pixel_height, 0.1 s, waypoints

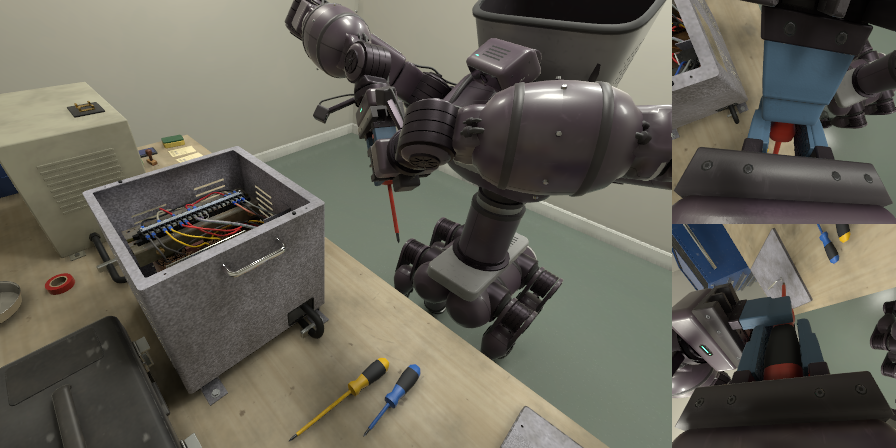R 92 267 561, 17 71 -68, -15 71 69, 30. L 98 292 537, -15 71 69, 98 0 21, 26. Camera 717, 1 61 80, 100 -2 0

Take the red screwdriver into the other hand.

R383154448500500502470 L386172425500500500524
